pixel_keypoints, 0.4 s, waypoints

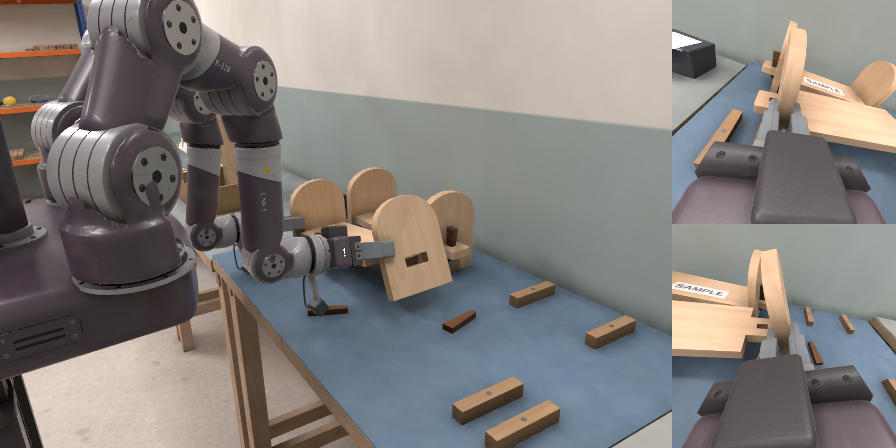R 85 46 915, 88 -4 48, 47 -13 -87, 18. L -91 -4 1190, 85 -11 51, 52 13 -84, 18. Base. Camera 476, -5 -94 -33

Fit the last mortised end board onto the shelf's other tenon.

R488552502543543495549543512 L412506500462497507457496495 B500500500
